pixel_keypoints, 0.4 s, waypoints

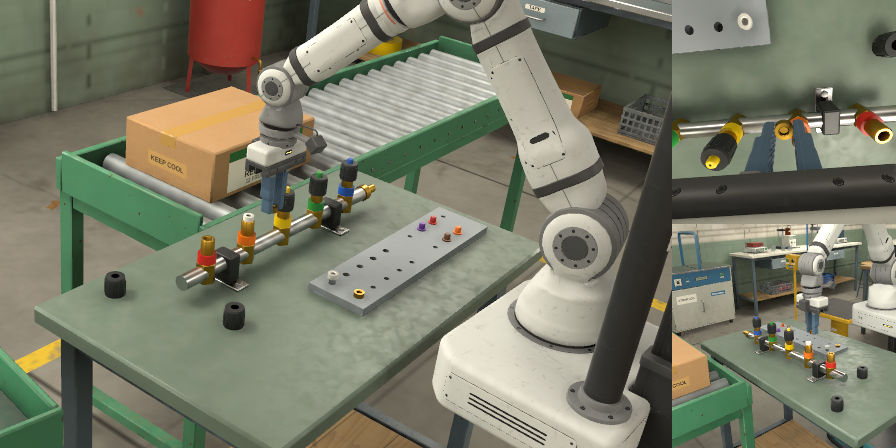R -112 -36 1646, -11 89 45, -58 31 -75, 18. Base. Camera 866, 12 -89 -45

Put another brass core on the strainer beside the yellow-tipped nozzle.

R419372503420462502408469504
